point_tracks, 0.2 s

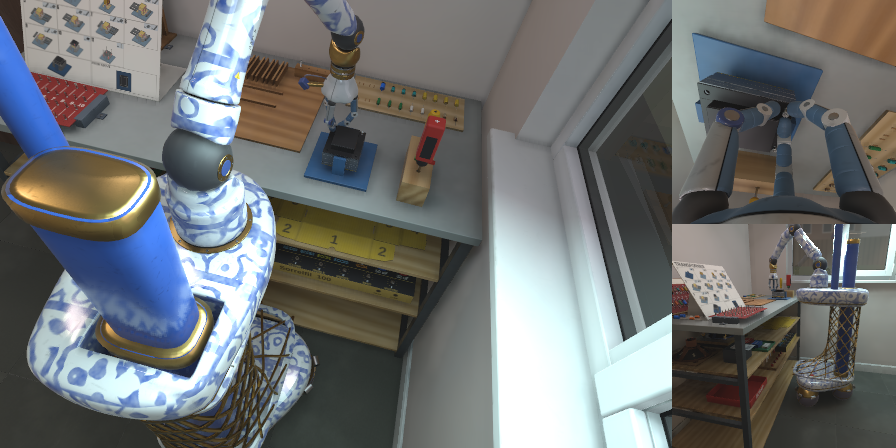R -2 -269 1087, -11 62 78, 47 -66 59, 11, tips 0 -14 146, 11 7 146, -12 7 146. Base. Camera 1628, 10 -62 -78
0: (339.6, 83.3, 0.993)
1: (331.7, 125.9, 1.077)
2: (337.1, 119.9, 1.096)
3: (0.000, -0.014, 0.146)
4: (0.011, 0.007, 0.146)
5: (-0.012, 0.007, 0.146)
base: (0.000, 0.000, 0.000)

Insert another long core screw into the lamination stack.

0: (341.3, 83.3, 0.993)
1: (333.1, 126.1, 1.077)
2: (338.8, 119.8, 1.096)
3: (0.000, -0.014, 0.147)
4: (0.013, 0.007, 0.146)
5: (-0.013, 0.008, 0.147)
